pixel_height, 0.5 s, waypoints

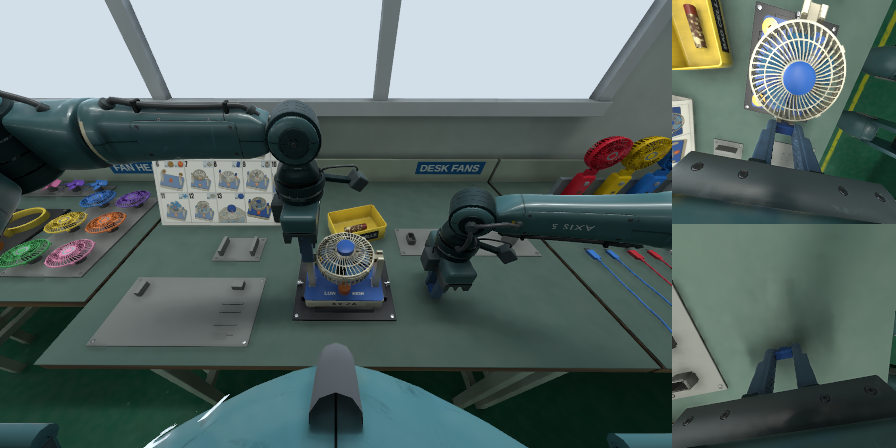R 213 428 272, 1 100 0, -1 0 -100, 24. L -50 307 273, 0 100 0, 0 0 -100, 23. Base. Head 0 42. Camera 447, 0 67 74, 100 0 0

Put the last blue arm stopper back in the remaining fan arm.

R433286019500500500488 L308248141500500500515 B500500500 E500500
